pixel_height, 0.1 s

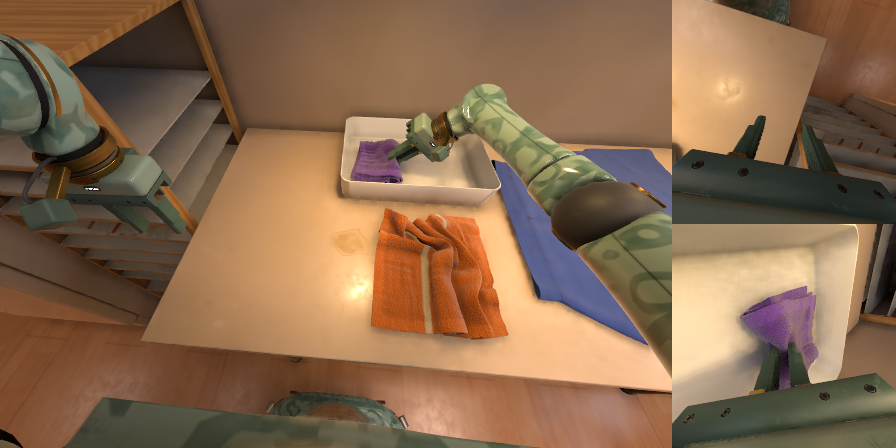R 156 413 505, -63 74 22, -76 -65 0, 13. L -282 309 215, 1 100 0, -100 1 5, 51. Base. Head 5 55. Camera 462, 0 82 57, 100 0 0

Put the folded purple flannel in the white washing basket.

R395155052500500500515 L158223153 B500500500
